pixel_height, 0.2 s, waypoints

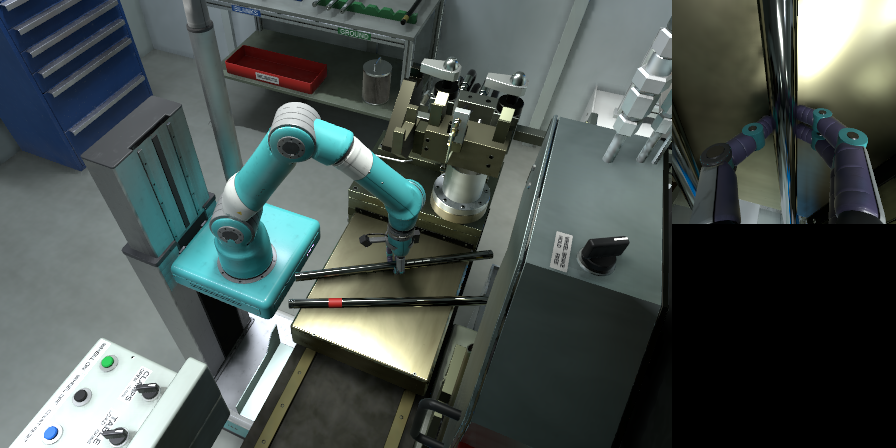R 133 936 671, 0 100 0, -13 0 99, 15, tips 0 -15 121, 10 15 123, -10 15 123. Camera 949, -1 76 65, 100 1 0

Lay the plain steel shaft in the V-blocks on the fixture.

R395262022500500500485t500529483i500477489m500477489
